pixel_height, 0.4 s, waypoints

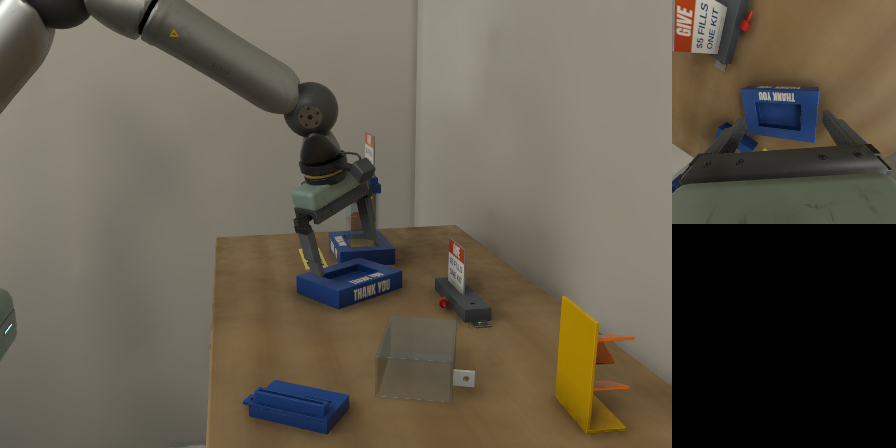R 8 294 1008, 20 96 18, -68 27 -68, 110. Camera 371, 0 24 97, 100 1 0

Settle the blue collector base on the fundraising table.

R346244081504579521500
